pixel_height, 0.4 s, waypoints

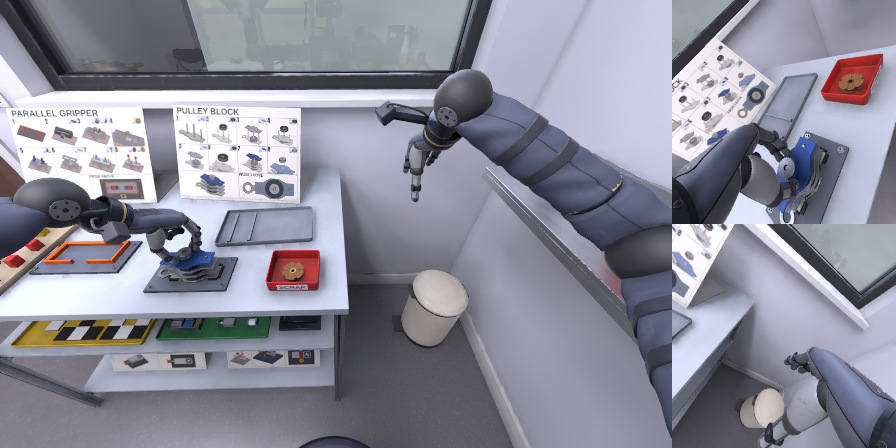R 172 287 470, 0 100 0, 11 0 99, 96, tips 15 -12 123, 21 106 124, 4 106 125, -13 107 122, -28 104 102. L -343 403 361, -1 100 -1, -51 -1 -86, 32, tips 15 -23 125, 23 -70 125, 7 -70 125, -10 -40 65, -21 -40 57. Base. Camera 490, 0 66 75, 100 0 0

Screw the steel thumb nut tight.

R411180203 L183251086501417500501t500501500i500500500m500500500r500500501l500500501 B500500500
